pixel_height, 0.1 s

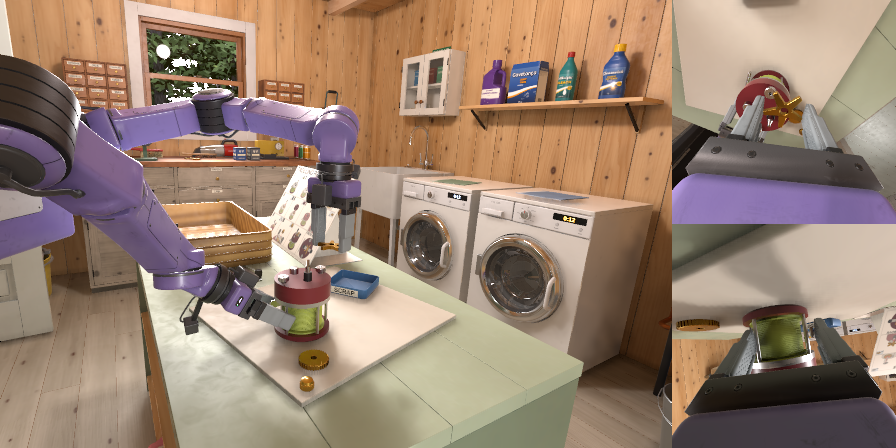R -103 342 681, 70 56 44, -54 0 84, 80. L -1 206 711, -1 100 0, 79 0 -61, 54. Base. Camera 394, 1 23 97, 100 -4 0

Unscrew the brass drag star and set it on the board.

R276310052500500500490 L342252161500577499490 B500500500
